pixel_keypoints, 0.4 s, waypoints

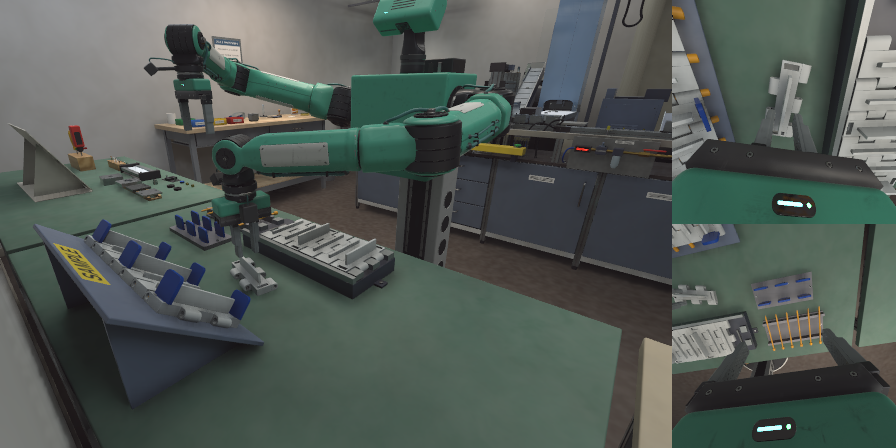R -373 -261 913, 0 93 38, -75 -25 62, 110. L -197 55 745, 0 92 38, 81 -23 55, 26. Base. Camera 409, 0 -93 -38

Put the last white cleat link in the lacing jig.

R355283500375358500351353500 L407486524422556521403565522 B500500500
